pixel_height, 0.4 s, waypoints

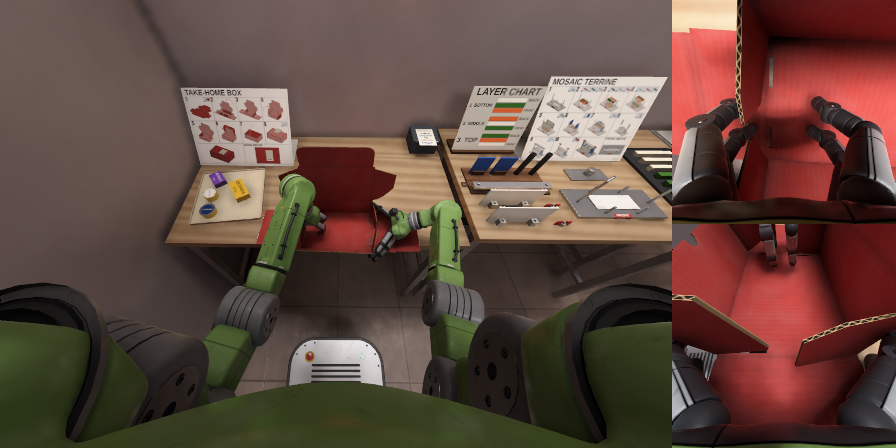R 116 693 414, -83 55 10, 7 -6 100, 126, tips 16 -101 127, 18 103 128, -18 100 130, -18 -102 129. L -98 692 428, 2 99 17, 100 -1 -5, 61, tips 18 38 147, 18 -39 147, -18 -40 147, -18 35 145. Base. Head 0 57. Camera 715, 0 84 54, 100 0 0

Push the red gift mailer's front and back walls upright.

R365227032494499510499t505501500i500497503m500502498r500500499 L309229007500500501499t500500500i500502499m500497500r500519503 B500500501
